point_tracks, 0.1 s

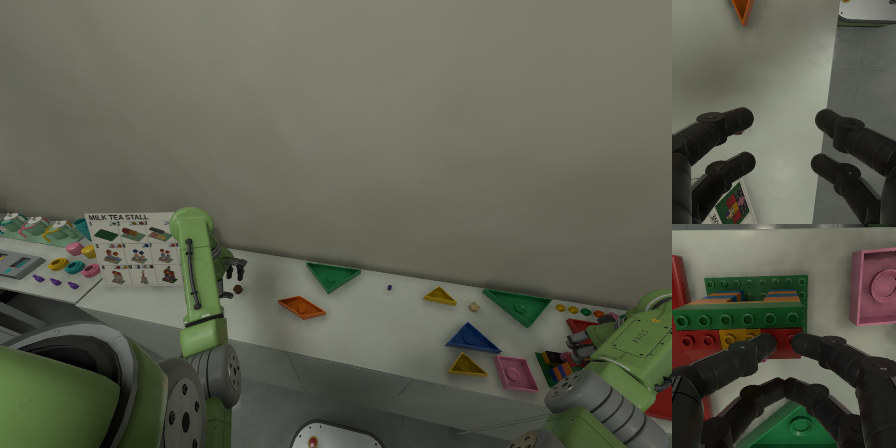R 674 359 625, 0 72 70, -98 -12 13, 9, tips 19 -12 145, 18 13 146, -18 5 145, -18 -5 145. L -319 182 679, 0 71 70, -18 69 -70, 42, tips 19 29 146, 18 -29 146, -18 -29 146, -18 29 147. Base. Camera 820, 0 -72 -70
0: (618.0, 337.6, 0.541)
1: (586.3, 354.7, 0.623)
2: (574.3, 352.6, 0.627)
3: (0.019, -0.012, 0.145)
4: (0.018, 0.013, 0.146)
5: (-0.018, 0.005, 0.145)
6: (-0.018, -0.005, 0.145)
10: (213.0, 259.8, 0.595)
11: (222.7, 293.5, 0.657)
12: (233.3, 275.1, 0.701)
13: (0.019, 0.029, 0.146)
14: (0.018, -0.029, 0.146)
15: (-0.018, -0.029, 0.146)
16: (-0.018, 0.029, 0.147)
base: (0.000, 0.000, 0.000)

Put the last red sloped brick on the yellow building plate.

0: (615.3, 338.9, 0.546)
1: (582.2, 355.3, 0.629)
2: (574.1, 353.9, 0.631)
3: (0.019, 0.011, 0.132)
4: (0.018, -0.021, 0.124)
5: (-0.018, -0.028, 0.121)
6: (-0.018, 0.029, 0.121)
10: (213.3, 259.7, 0.595)
11: (222.9, 293.3, 0.657)
12: (233.5, 275.1, 0.701)
15: (-0.018, -0.030, 0.147)
16: (-0.018, 0.029, 0.146)
